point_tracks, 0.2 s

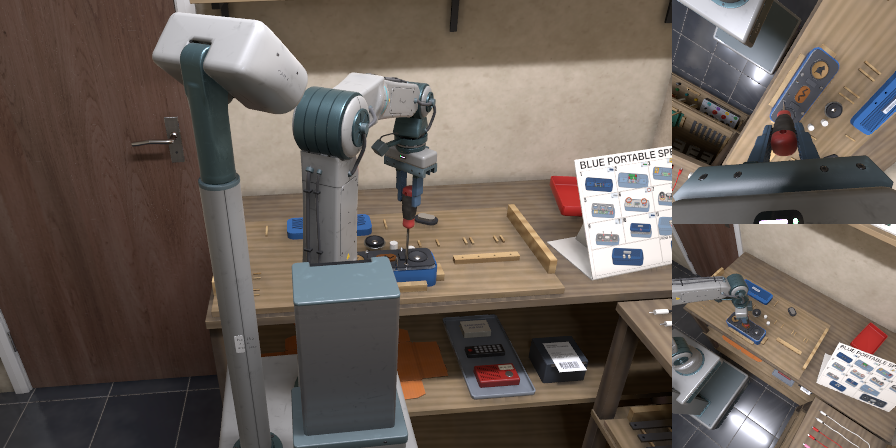R 162 -58 1237, 4 86 50, -67 -35 65, 31. Base. Camera 820, -2 -87 -49
0: (409.5, 146.7, 1.177)
1: (416.9, 200.7, 1.221)
2: (399.5, 193.4, 1.254)
base: (0.000, 0.000, 0.000)

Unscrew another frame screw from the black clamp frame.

0: (410.4, 147.6, 1.178)
1: (413.2, 198.4, 1.235)
2: (404.3, 197.4, 1.241)
